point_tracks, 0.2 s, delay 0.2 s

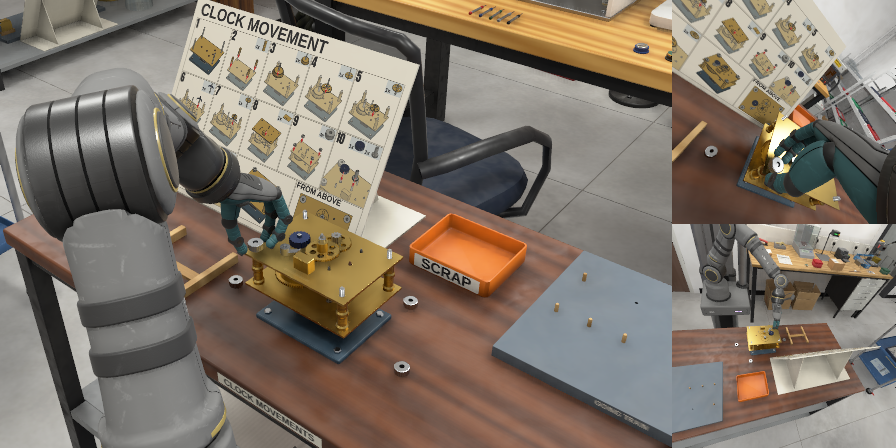R -99 21 989, -1 82 57, 83 -31 46, 23, tips 13 22 105, 20 57 105, 5 57 105. Base. Camera 702, -1 -82 -57
0: (248.6, 154.8, 0.921)
1: (238.4, 246.1, 0.979)
2: (269.2, 235.0, 0.998)
3: (0.013, 0.022, 0.105)
4: (0.020, 0.057, 0.105)
5: (0.005, 0.057, 0.105)
base: (0.000, 0.000, 0.000)

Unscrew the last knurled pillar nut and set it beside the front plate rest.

0: (246.7, 154.3, 0.920)
1: (238.3, 235.9, 0.996)
2: (269.1, 243.5, 0.982)
3: (0.012, 0.022, 0.105)
4: (0.020, 0.056, 0.105)
5: (0.005, 0.056, 0.105)
